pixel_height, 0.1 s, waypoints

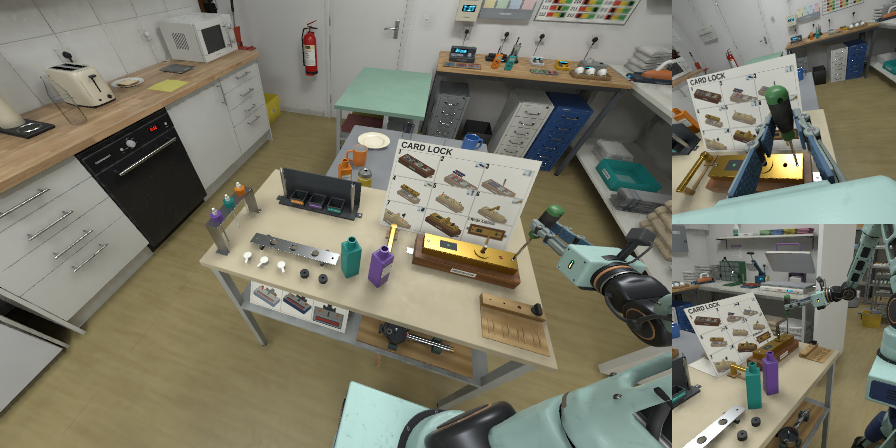R 517 458 413, 10 32 94, 99 -1 -11, 33. Base. Camera 681, 0 73 68, 100 0 0

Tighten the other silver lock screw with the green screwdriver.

R546228221498519502467 B500500500
